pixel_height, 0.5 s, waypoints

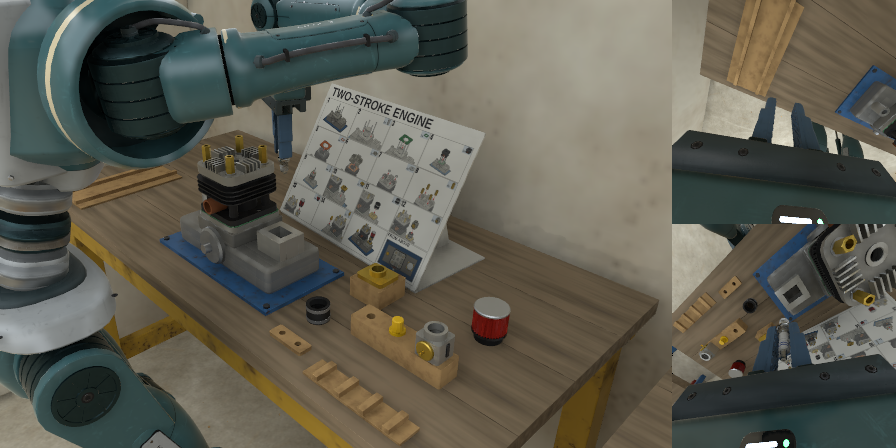R -86 355 943, 0 100 0, -35 0 94, 15. L -482 357 1319, 1 100 0, 83 -1 -56, 22. Base. Camera 619, 0 46 89, 100 0 0

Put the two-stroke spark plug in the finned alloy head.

R246115296500411501485 L111086261500500500500
